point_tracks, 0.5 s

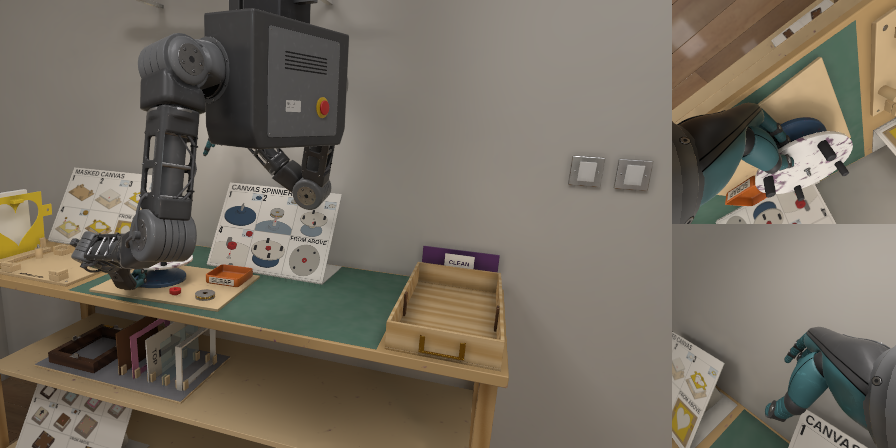R -428 -259 1628, -50 75 43, 7 -46 88, 48, tips 15 3 124, 15 90 125, 6 44 74, -10 40 66. L -556 123 1365, 26 -21 94, 6 -97 -23, 3, tips 15 -37 125, 24 -55 126, 6 -54 126, -10 -40 66. Base. Camera 533, 5 -97 -23
0: (223.0, 116.9, 1.576)
1: (206.0, 150.2, 1.598)
2: (212.1, 143.7, 1.658)
3: (0.015, 0.003, 0.124)
4: (0.015, 0.090, 0.125)
5: (0.006, 0.044, 0.074)
6: (-0.010, 0.040, 0.066)
10: (110.3, 279.4, 1.252)
11: (139.8, 262.2, 1.363)
12: (140.1, 269.8, 1.368)
13: (0.015, -0.037, 0.125)
14: (0.024, -0.055, 0.126)
15: (0.006, -0.054, 0.126)
16: (-0.010, -0.040, 0.066)
base: (0.000, 0.000, 0.000)

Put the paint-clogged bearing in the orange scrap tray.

0: (221.2, 120.3, 1.566)
1: (204.2, 153.9, 1.586)
2: (210.2, 147.4, 1.647)
3: (0.015, 0.004, 0.125)
4: (0.015, 0.090, 0.126)
10: (110.6, 281.5, 1.254)
11: (139.6, 261.2, 1.362)
12: (140.3, 267.7, 1.368)
13: (0.021, -0.081, 0.098)
14: (0.018, -0.030, 0.114)
15: (0.004, -0.035, 0.112)
16: (-0.010, -0.040, 0.061)
